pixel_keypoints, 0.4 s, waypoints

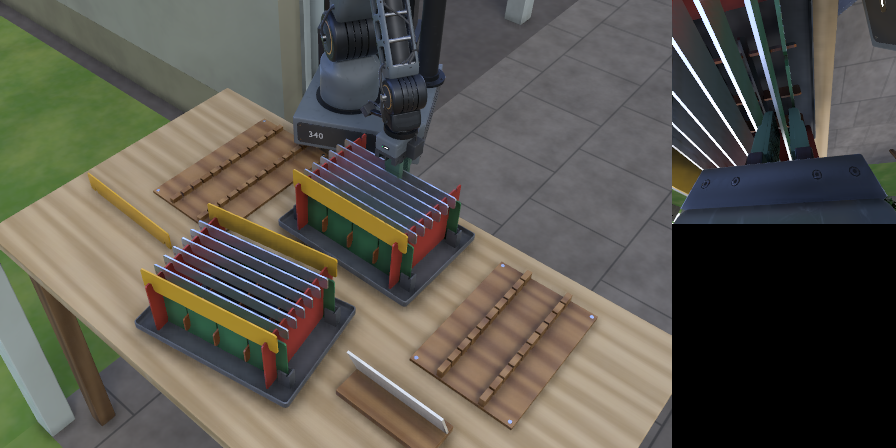R 128 -115 1526, -1 70 71, 65 -54 53, 15. Base. Camera 1952, 0 -70 -71

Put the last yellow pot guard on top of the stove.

R564339493 B500500500
